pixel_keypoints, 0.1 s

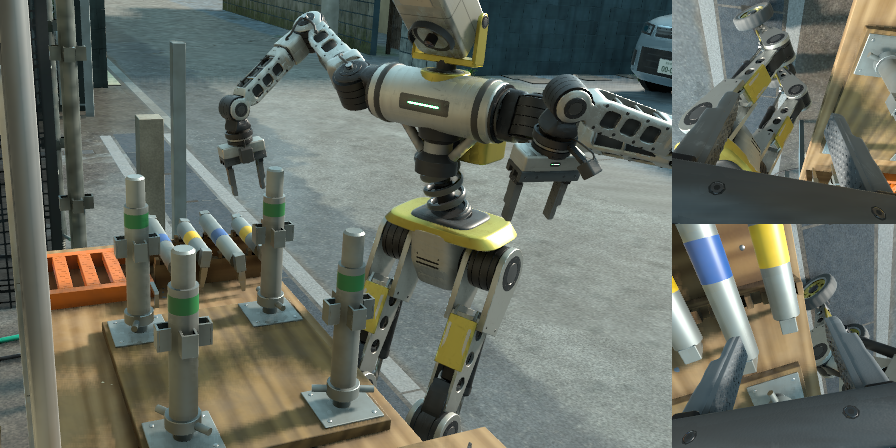R -225 -95 1895, 12 91 39, 90 -27 35, 64. L 326 -21 1245, -14 82 56, -95 4 -30, 70. Base. Camera 814, 6 -94 -34

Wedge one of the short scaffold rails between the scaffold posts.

R403397523399469521428456520 L712388500 B500500500
